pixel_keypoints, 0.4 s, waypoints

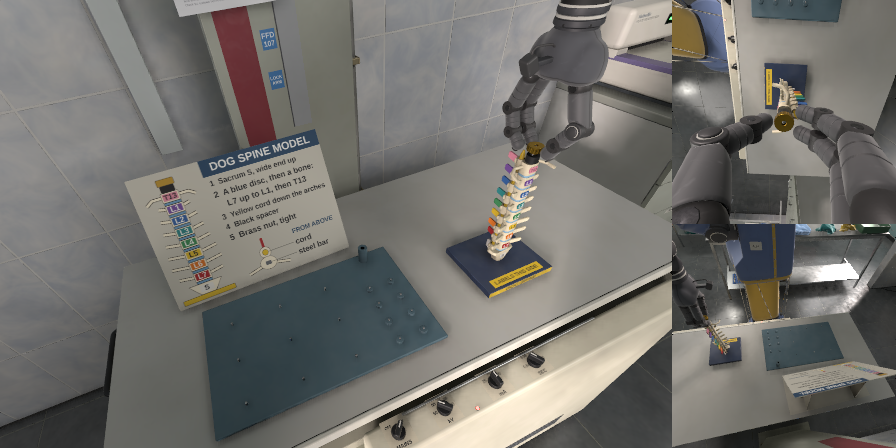R 347 -140 571, 10 74 66, -36 -59 72, 28, tips 0 -26 176, 15 24 178, -15 24 178. Base. Camera 616, -9 -74 -67

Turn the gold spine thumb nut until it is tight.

R723268499716382508682373490t500500499i500500500m500500500 B500500500
